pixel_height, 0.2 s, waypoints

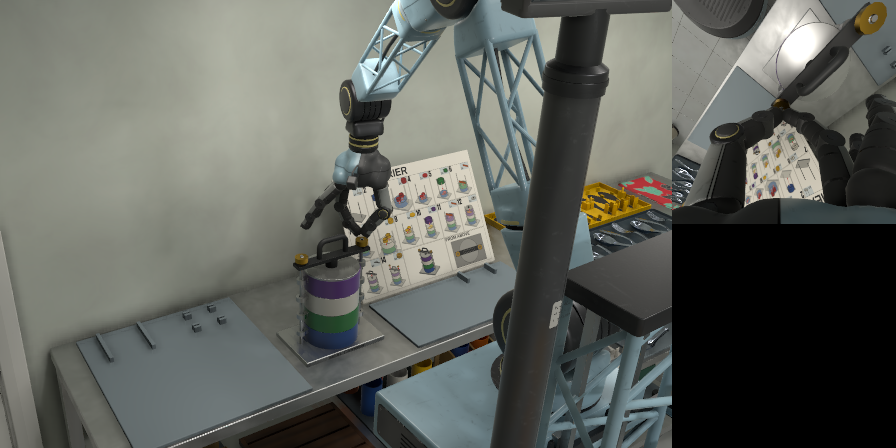R 69 716 1415, 1 100 0, -95 1 31, 0, tips 0 -13 175, 30 110 168, 0 7 178, -30 110 168. Base. Camera 972, 1 45 89, 100 -2 0

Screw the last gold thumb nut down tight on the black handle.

R359229248500480500500t500502500i500499500m500497498r500500500 B500500500
